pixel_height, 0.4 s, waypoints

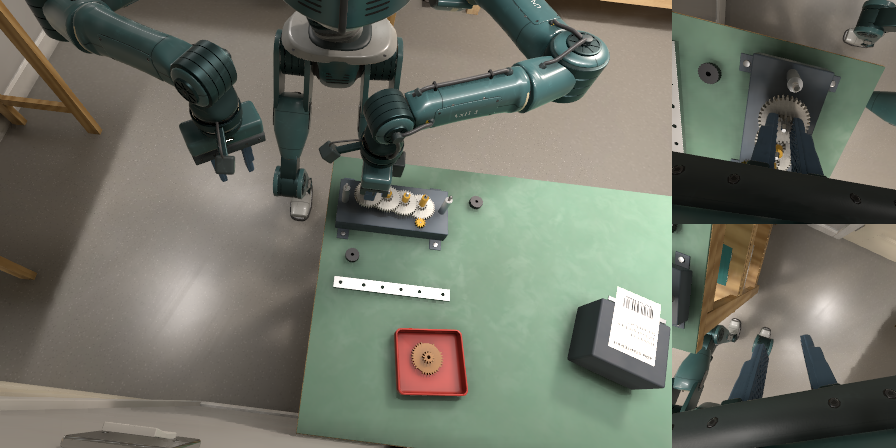R -146 574 365, 0 100 -1, -89 -1 -45, 37. L 95 648 372, 0 100 0, 12 0 99, 15. Base. Camera 735, 4 91 42, 100 -5 0

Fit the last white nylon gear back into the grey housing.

R235168161 L369189086500500500514 B500500500
